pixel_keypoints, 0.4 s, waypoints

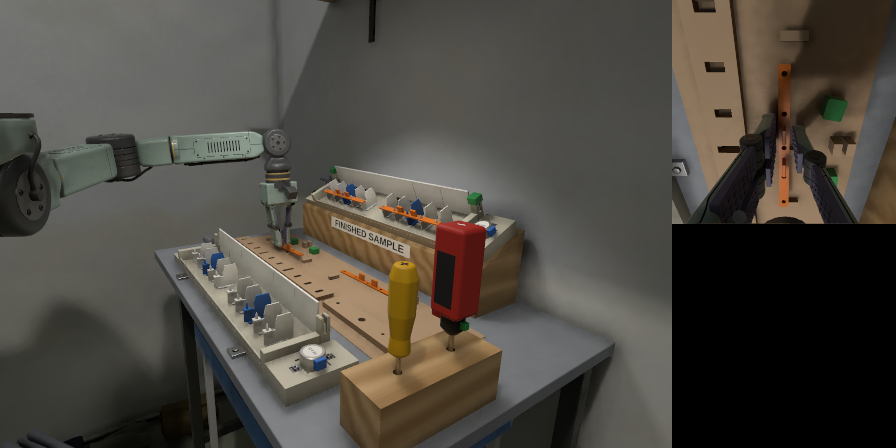R -143 37 1051, 3 98 19, 84 -13 53, 16. Base. Camera 339, 1 -97 -26

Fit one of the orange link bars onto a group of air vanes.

R442452500442520504448519496 B500500500
